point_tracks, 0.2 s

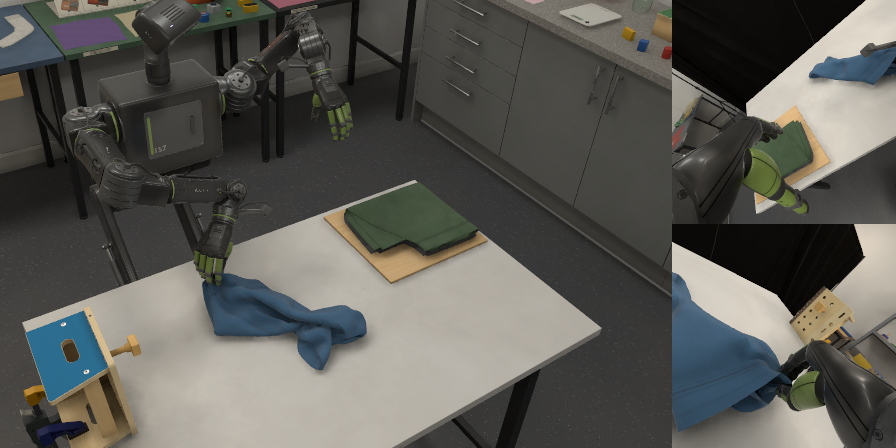R -294 136 1827, -11 92 38, -22 35 -91, 2, tips 12 40 123, 21 58 126, 4 58 126, -13 51 122, -27 53 109. L -28 -265 2015, -5 79 62, -56 -53 64, 96, tips 15 12 123, 21 -106 124, 4 -106 125, -13 -107 122, -28 -104 102. Base. Camera 1315, 5 -79 -62
0: (219.8, 233.5, 1.782)
1: (219.1, 275.6, 1.838)
2: (215.9, 279.4, 1.817)
3: (0.012, 0.040, 0.123)
4: (0.021, 0.058, 0.126)
5: (0.004, 0.058, 0.126)
6: (-0.013, 0.051, 0.122)
7: (-0.027, 0.053, 0.109)
10: (326.6, 87.5, 1.942)
11: (313.4, 117.5, 2.052)
12: (336.5, 136.4, 1.979)
13: (0.015, 0.012, 0.123)
14: (0.021, -0.106, 0.124)
15: (0.004, -0.106, 0.125)
16: (-0.013, -0.107, 0.122)
17: (-0.028, -0.104, 0.102)
base: (0.000, 0.000, 0.000)

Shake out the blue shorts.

0: (210.1, 235.2, 1.802)
1: (209.7, 276.0, 1.860)
2: (206.7, 279.6, 1.842)
3: (0.019, 0.069, 0.109)
4: (0.020, 0.041, 0.119)
5: (0.004, 0.048, 0.121)
10: (326.6, 87.4, 1.941)
11: (313.5, 117.4, 2.052)
12: (336.5, 136.3, 1.978)
